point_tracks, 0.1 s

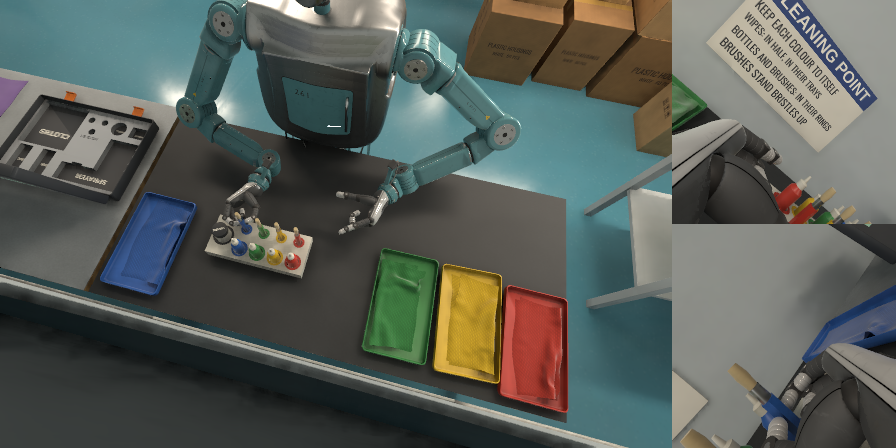R -264 7 984, 22 91 -34, -98 21 -7, 4, tips 18 33 107, 19 59 107, 6 45 64. L 16 -29 958, -100 6 -4, -7 -92 38, 69, tips 16 12 123, 15 -101 125, 6 -44 74. Base. Camera 1003, 2 -38 -92
0: (236.7, 188.4, 1.026)
1: (246.1, 224.7, 0.985)
2: (237.6, 226.4, 0.984)
3: (0.018, 0.033, 0.107)
4: (0.019, 0.059, 0.107)
5: (0.006, 0.045, 0.064)
10: (384.0, 210.1, 0.963)
11: (339.7, 198.1, 0.975)
12: (342.1, 227.7, 0.941)
13: (0.016, 0.012, 0.123)
14: (0.015, -0.101, 0.125)
15: (0.006, -0.044, 0.074)
base: (0.000, 0.000, 0.000)

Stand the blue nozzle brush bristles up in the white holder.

0: (236.7, 188.3, 1.025)
1: (245.4, 224.8, 0.985)
2: (238.3, 226.3, 0.984)
3: (0.019, 0.036, 0.105)
4: (0.019, 0.057, 0.106)
14: (0.015, -0.105, 0.123)
